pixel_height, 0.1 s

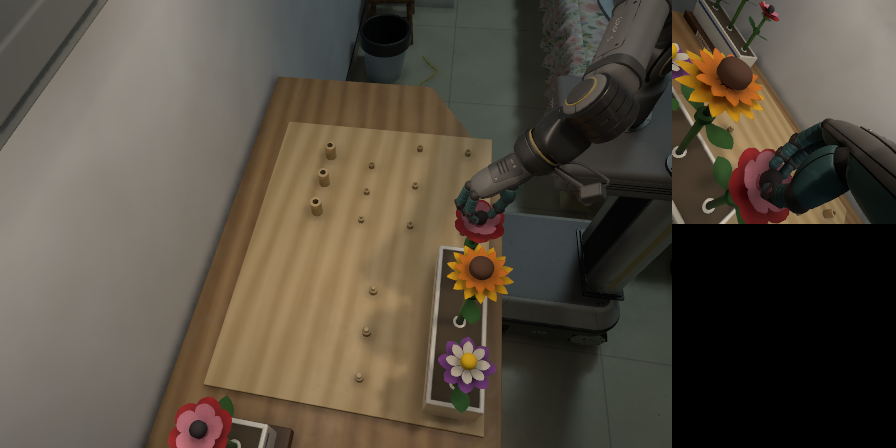R 175 611 391, -1 100 0, -100 -1 -8, 13, tips 13 25 104, 20 51 105, 6 51 105. Base. Camera 878, -6 85 53, 100 7 0

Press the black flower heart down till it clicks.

R480214264500500500487t500504499i500498500m500497498
